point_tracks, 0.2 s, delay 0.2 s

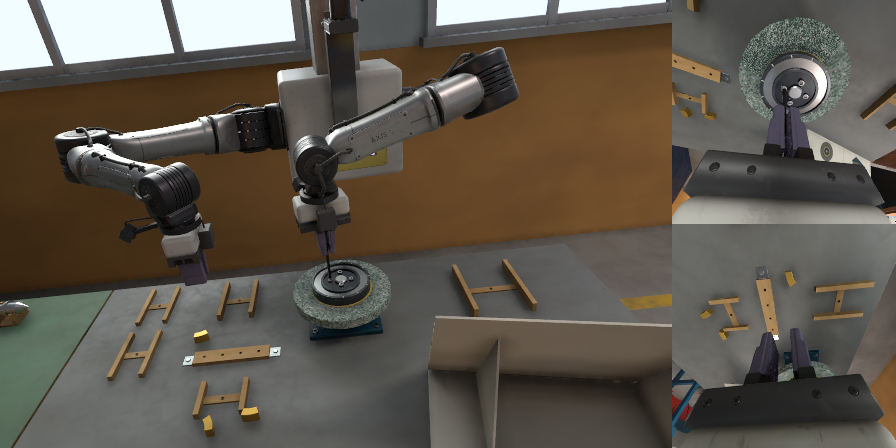R -260 92 791, 9 87 49, -14 -48 87, 19. L -19 40 819, 10 87 48, 96 -22 19, 5. Base. Camera 627, -9 -86 -49
0: (177.7, 216.3, 0.731)
1: (193.6, 278.8, 0.774)
2: (196.6, 266.7, 0.807)
10: (317.4, 187.2, 0.761)
11: (331.2, 242.4, 0.822)
12: (318.9, 245.3, 0.817)
base: (0.000, 0.000, 0.000)

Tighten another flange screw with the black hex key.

0: (177.6, 216.1, 0.731)
1: (193.5, 278.7, 0.774)
2: (196.6, 266.6, 0.807)
10: (318.0, 186.9, 0.761)
11: (328.5, 240.8, 0.827)
12: (322.9, 246.0, 0.812)
